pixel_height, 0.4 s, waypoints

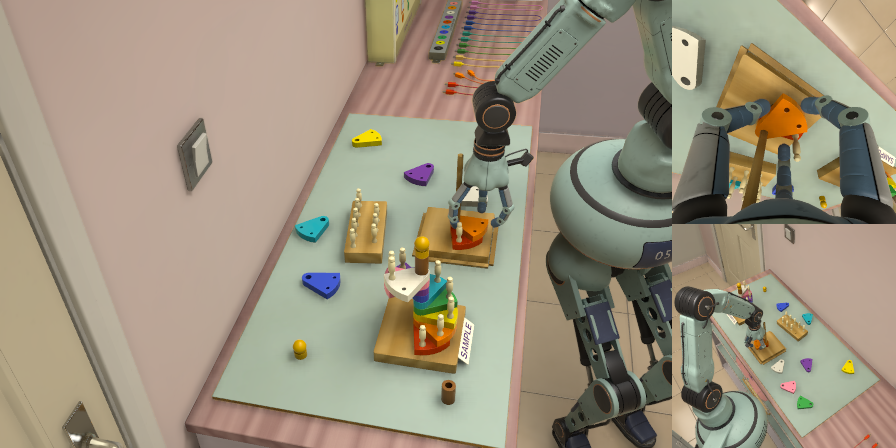R 241 897 1143, -3 100 0, -18 -1 -98, 61, tips 0 -27 147, 27 15 146, -50 29 147. Base. Camera 978, -4 62 79, 100 7 0

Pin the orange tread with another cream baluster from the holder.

R482201115500501500500t500500499i500500499m499500499 B500500500
